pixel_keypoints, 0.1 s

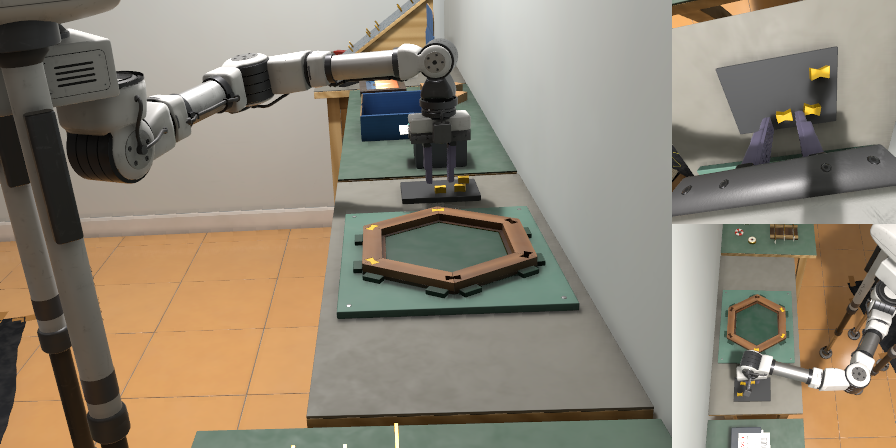R 200 -92 1418, 7 92 38, 100 -7 -1, 30. Camera 1327, -7 -92 -38

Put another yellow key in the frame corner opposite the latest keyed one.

R601340501
